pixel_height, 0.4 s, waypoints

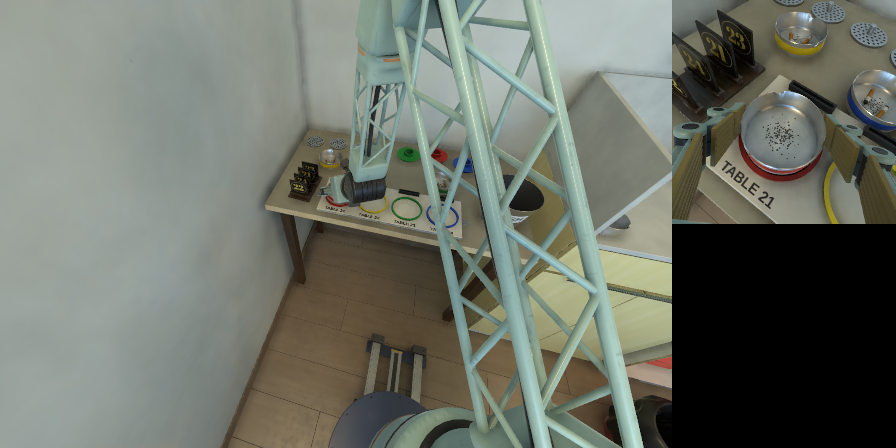R 15 703 725, -17 70 69, 97 0 24, 99. Base. Camera 758, 0 79 62, 100 0 0

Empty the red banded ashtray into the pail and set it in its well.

R339189050500500500511 B500500500
